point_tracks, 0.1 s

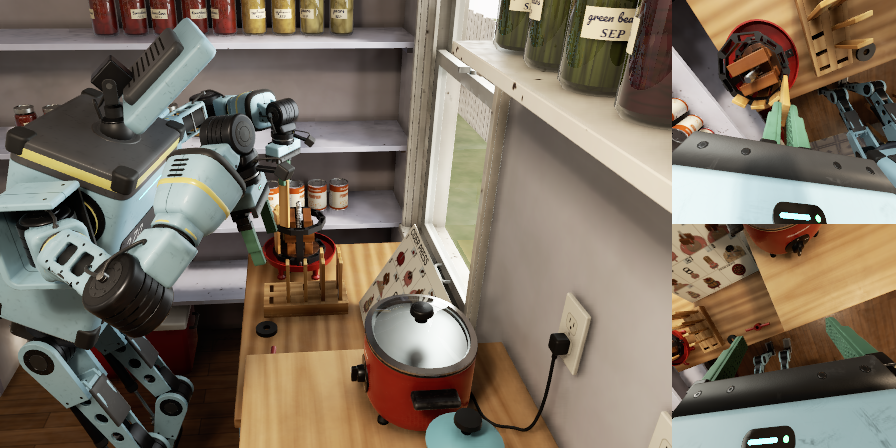R -130 32 1056, 25 87 43, -8 46 -89, 110. L -154 -130 1715, -1 89 46, -51 38 -77, 9. Base. Camera 1004, 1 -89 -46
0: (243.3, 181.8, 1.005)
1: (270.1, 224.5, 1.114)
2: (257.0, 258.8, 0.998)
10: (282.1, 140.9, 1.661)
11: (280.3, 181.0, 1.704)
12: (286.0, 177.8, 1.726)
base: (0.000, 0.000, 0.000)

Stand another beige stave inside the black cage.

0: (243.2, 181.7, 1.005)
1: (270.1, 224.4, 1.114)
2: (257.0, 258.8, 0.998)
10: (282.5, 143.9, 1.665)
11: (281.6, 183.3, 1.712)
12: (285.5, 181.1, 1.727)
